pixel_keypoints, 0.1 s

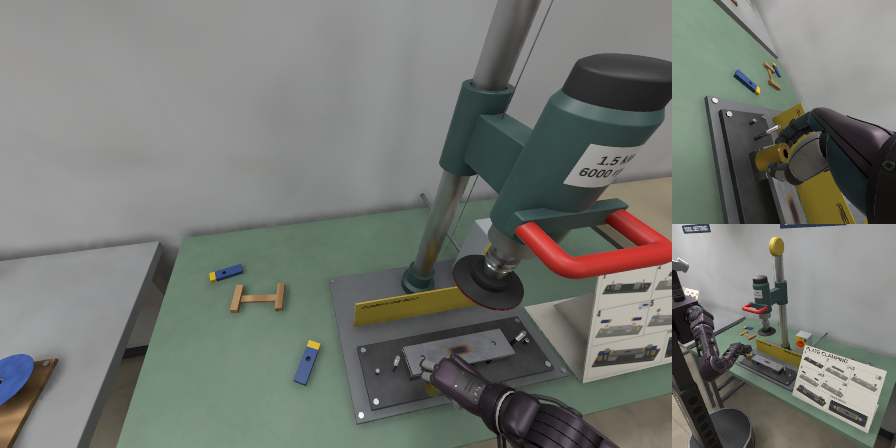R 187 298 498, 0 49 87, -74 -59 32, 23, tips 12 21 104, 20 55 105, 6 58 105, -9 35 47, -18 35 43. Base. Camera 668, 0 -73 -69

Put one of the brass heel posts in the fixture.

R664730493640739495628717492t501518495i499492498m500492497r500500500l501499500 B500500500
